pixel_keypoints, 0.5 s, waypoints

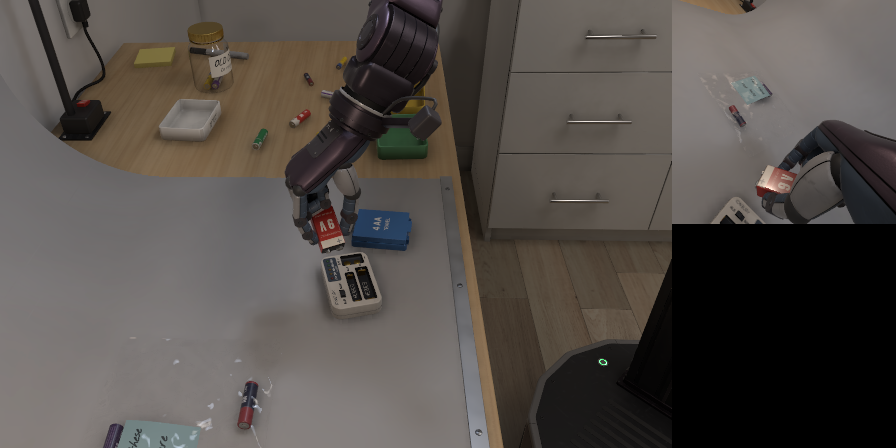R -8 7 675, 12 82 56, -94 27 -20, 12, tips 13 22 104, 12 56 105, 5 38 53, -9 36 47, -18 35 43. Camera 547, -4 -78 -62

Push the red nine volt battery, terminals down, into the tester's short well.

R515452529518510586502517592t502515496i502486496m500500500r500500500l500500500
